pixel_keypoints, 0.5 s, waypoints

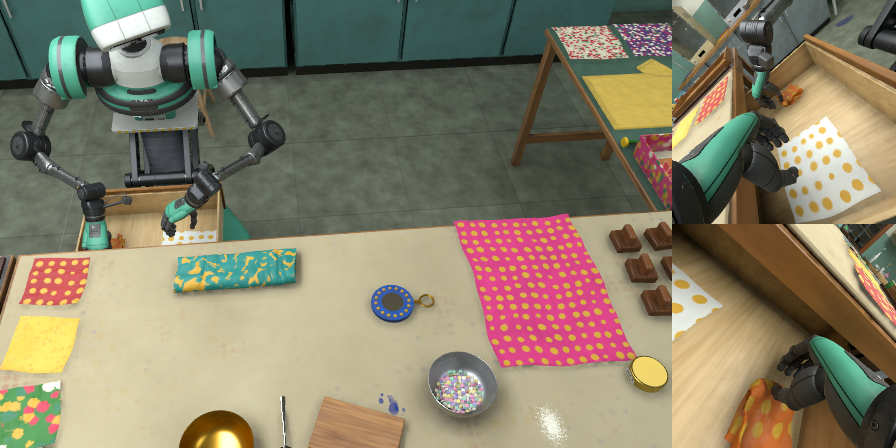R -715 106 1955, -2 64 77, 10 77 -63, 22, tips 15 28 124, 21 66 125, 4 65 125, -13 66 121, -28 68 109. L -471 7 1909, -1 66 75, 100 -6 7, 40, tips 15 -19 124, 21 -74 125, 4 -75 125, -13 -75 121, -27 -77 110. Base. Camera 2270, 1 -66 -75

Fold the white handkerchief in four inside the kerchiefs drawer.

R262507496275533499272556492t500491500i500509500m500509500r500510500l500509500 Lt500500500i500500500m500500500r500500500l500500500 B500500500
